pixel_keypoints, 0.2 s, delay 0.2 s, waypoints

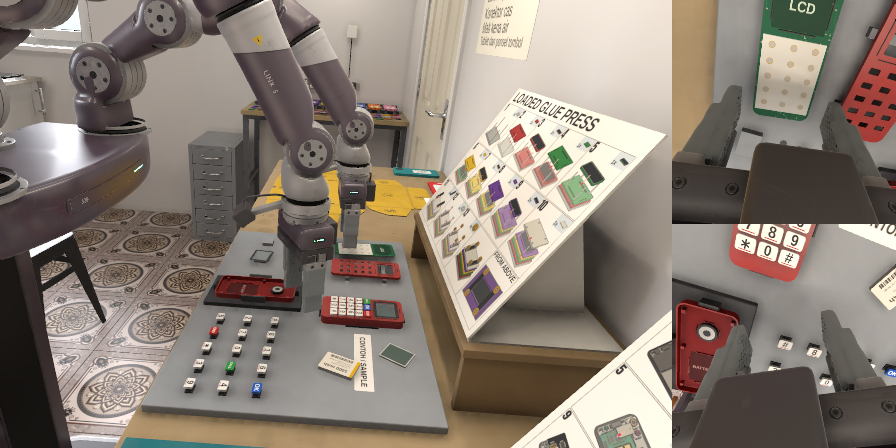R -52 102 687, -7 92 39, 45 38 -81, 62. L 26 21 936, -6 92 39, 4 39 -92, 70. Base. Camera 1274, 7 -92 -39

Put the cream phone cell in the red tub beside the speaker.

R501530387471631379519665410 L515431500 B500500500
